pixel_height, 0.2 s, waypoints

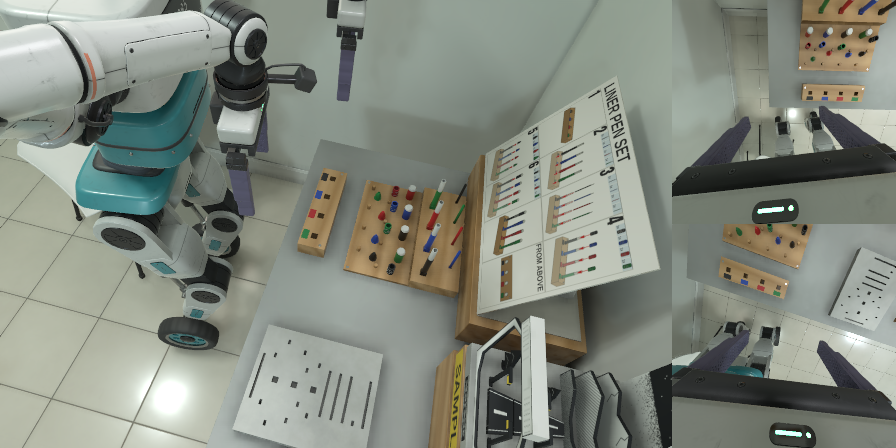R -97 555 463, 0 100 0, -7 0 -100, 128. L 60 553 749, 0 100 0, -7 0 -100, 128. Base. Camera 817, 6 83 56, 100 -7 0

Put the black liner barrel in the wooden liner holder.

R253175262 L344072264 B503500471
